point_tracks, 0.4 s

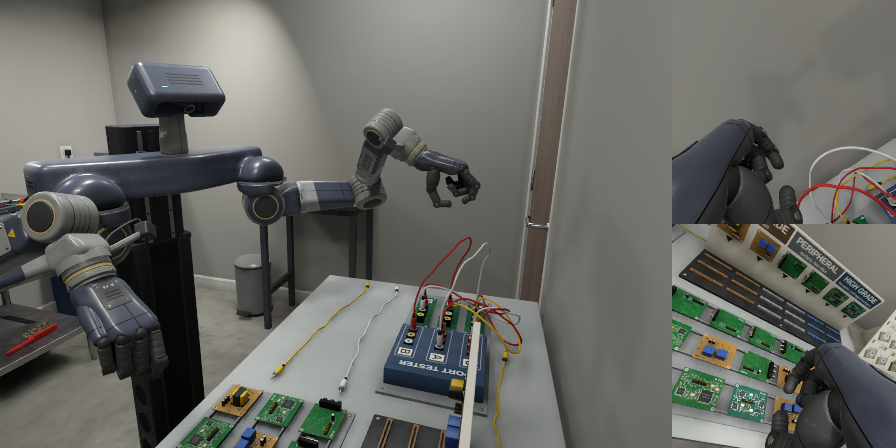R -264 204 590, 0 97 26, 82 14 -55, 10, tips 17 29 107, 18 64 108, 7 43 74, -10 41 66, -21 39 60. L 260 -36 934, 30 94 14, -88 22 42, 10, tips 18 -30 106, 18 -65 107, 6 -43 74, -10 -40 66, -21 -39 59. Base. Camera 508, 0 -97 -26
0: (127.3, 292.5, 0.559)
1: (132.4, 371.2, 0.598)
2: (145.2, 378.6, 0.582)
3: (0.017, 0.029, 0.107)
4: (0.018, 0.064, 0.108)
5: (0.007, 0.043, 0.074)
6: (-0.010, 0.041, 0.066)
7: (-0.021, 0.039, 0.060)
10: (442.0, 151.8, 0.918)
11: (450.0, 207.8, 0.940)
12: (463.9, 204.5, 0.928)
13: (0.018, -0.030, 0.106)
14: (0.018, -0.065, 0.107)
15: (0.006, -0.043, 0.074)
16: (-0.010, -0.040, 0.066)
17: (-0.021, -0.039, 0.059)
base: (0.000, 0.000, 0.000)

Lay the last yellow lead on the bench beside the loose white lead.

0: (127.2, 292.8, 0.558)
1: (132.3, 371.4, 0.598)
2: (145.2, 378.9, 0.581)
3: (0.018, 0.029, 0.107)
4: (0.018, 0.065, 0.108)
7: (-0.022, 0.039, 0.059)
10: (471.9, 160.1, 0.827)
11: (483.1, 221.4, 0.848)
12: (498.6, 217.4, 0.835)
15: (0.006, -0.044, 0.074)
